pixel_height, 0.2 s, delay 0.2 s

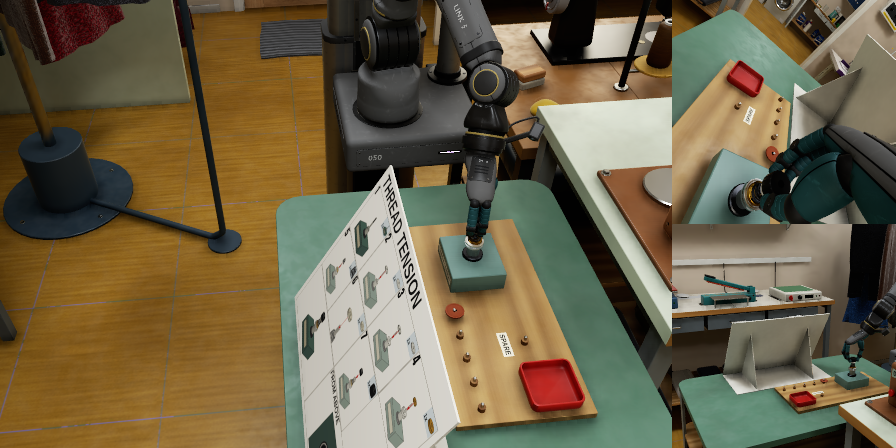R 215 722 795, 1 100 3, -28 3 -96, 17, tips 12 24 104, 20 54 106, 5 54 105. Base. Camera 840, -1 67 74, 100 2 0

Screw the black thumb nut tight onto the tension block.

R476223119499618503485t502514496i498491497m500493498 B500500500
